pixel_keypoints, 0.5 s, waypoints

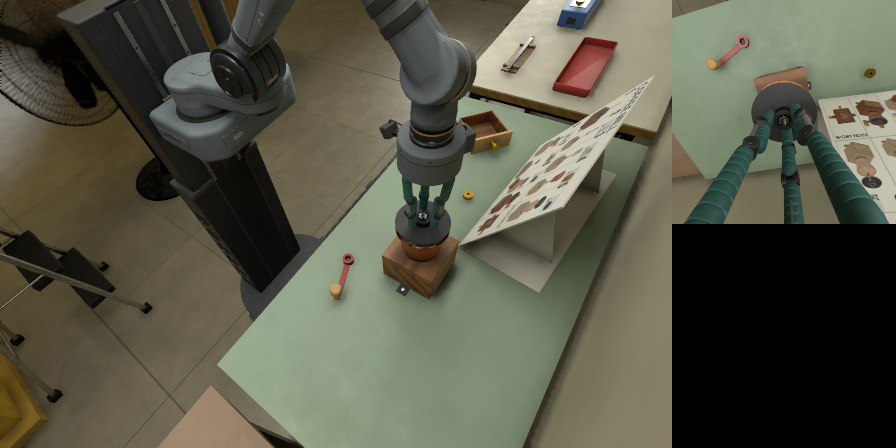R 167 -15 684, 13 59 80, 13 -81 57, 31. Base. Camera 759, -15 -59 -80

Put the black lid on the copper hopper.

R590429517586507518586479512
